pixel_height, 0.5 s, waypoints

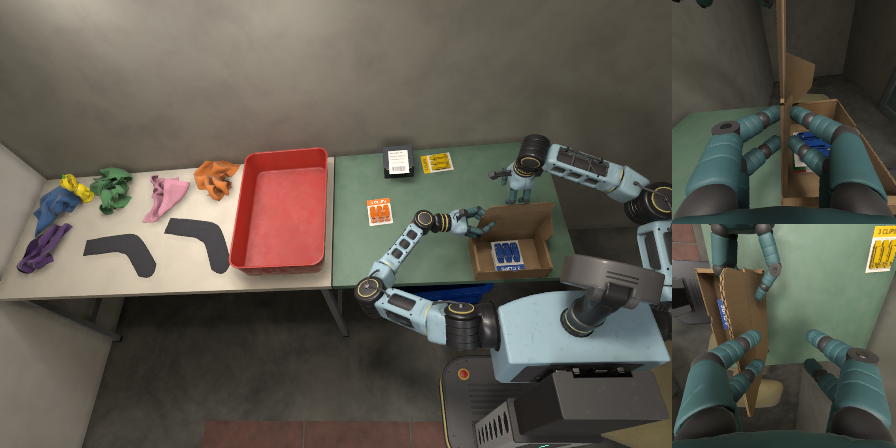R 379 1099 722, 0 99 14, -1 -14 99, 46, tips 19 -31 131, 19 31 131, -19 31 131, -19 -31 131. L 323 1222 687, 98 21 5, 2 14 -99, 5, tips 19 13 129, 19 -9 129, -19 -9 129, -19 11 129. Base. Camera 1390, -13 85 51, 99 15 0

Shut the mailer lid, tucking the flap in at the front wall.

R513213248500500500501t500500500i500500500m500500500r500499500 L488222167500500500495t500497499i500503498m500506497r500495498 B500500500
